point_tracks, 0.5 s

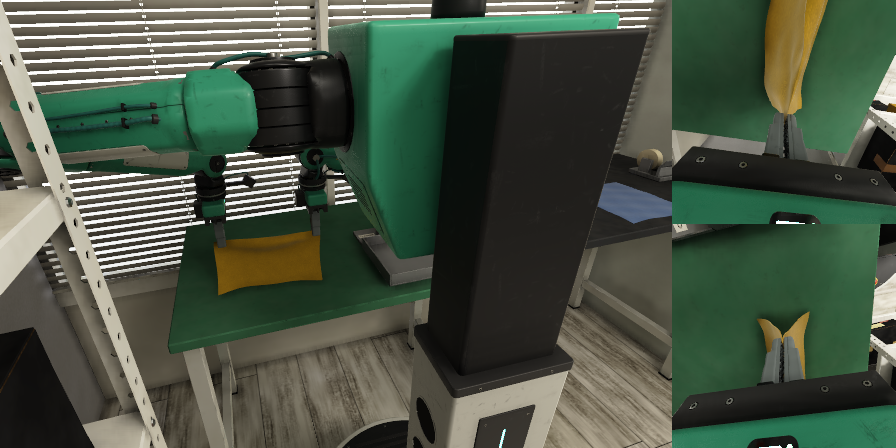R -54 16 984, 3 89 45, 25 43 -87, 2. L -286 44 939, 3 89 45, 27 43 -86, 3. Base. Camera 580, -3 -89 -45
0: (311.8, 186.1, 0.930)
1: (313.6, 227.2, 0.994)
2: (315.4, 231.0, 0.974)
10: (211.8, 196.0, 0.884)
11: (220.6, 242.6, 0.929)
12: (220.5, 238.3, 0.948)
base: (0.000, 0.000, 0.000)

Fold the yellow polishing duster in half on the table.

0: (311.4, 172.4, 0.904)
1: (313.6, 215.8, 0.966)
2: (315.2, 219.0, 0.949)
10: (208.4, 182.0, 0.858)
11: (217.6, 230.9, 0.901)
12: (217.7, 226.3, 0.923)
